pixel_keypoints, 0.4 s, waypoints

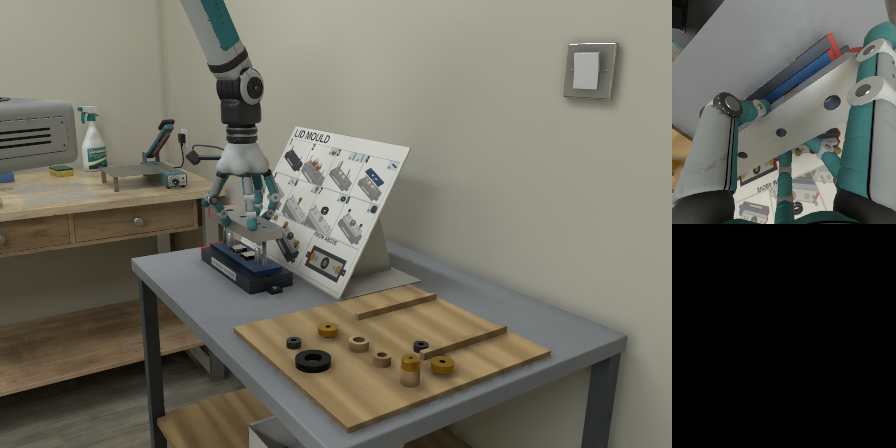R -181 -14 1199, 0 97 26, 84 -14 53, 56, tips 0 -38 146, 110 -37 131, 19 30 146, -19 30 146, -111 -36 131. Base. Camera 413, 1 -97 -26

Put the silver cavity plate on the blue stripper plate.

R407400501394493504423486497t500526488i500500500m492481492r508481492l500500500 B500500500
